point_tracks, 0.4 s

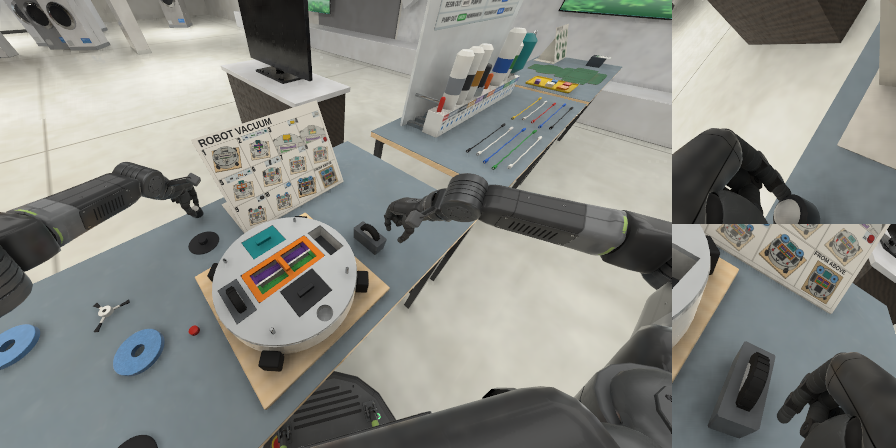R 162 24 616, -6 69 72, -52 -64 57, 19, tips 15 23 124, 15 70 126, 7 44 74, -10 40 66, -22 39 60. L -458 -49 727, -1 66 75, 20 73 -65, 16, tips 15 -25 124, 15 -67 125, 6 -44 64, -10 -41 57, -22 -41 51. Base. Head -11 46. Camera 1379, 1 -67 -75
0: (406.7, 198.1, 0.530)
1: (398.6, 236.4, 0.605)
2: (389.2, 227.1, 0.627)
3: (0.015, 0.023, 0.124)
4: (0.015, 0.070, 0.126)
5: (0.007, 0.044, 0.074)
6: (-0.010, 0.040, 0.066)
7: (-0.022, 0.039, 0.060)
10: (174.7, 177.7, 0.638)
11: (192.8, 211.7, 0.716)
12: (195.1, 204.1, 0.739)
13: (0.015, -0.025, 0.124)
14: (0.015, -0.067, 0.125)
15: (0.006, -0.044, 0.064)
16: (-0.010, -0.041, 0.057)
17: (-0.022, -0.041, 0.051)
base: (0.000, 0.000, 0.000)
head: (-0.201, 0.800)

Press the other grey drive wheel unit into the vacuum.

0: (401.6, 190.3, 0.519)
1: (396.7, 229.0, 0.598)
2: (383.8, 222.3, 0.613)
4: (0.015, 0.070, 0.125)
6: (-0.010, 0.040, 0.067)
7: (-0.021, 0.039, 0.059)
10: (174.4, 182.1, 0.563)
11: (193.4, 218.2, 0.644)
12: (197.3, 213.1, 0.658)
13: (0.017, -0.048, 0.117)
14: (0.018, -0.045, 0.117)
15: (0.006, -0.045, 0.063)
16: (-0.010, -0.043, 0.056)
17: (-0.021, -0.042, 0.051)
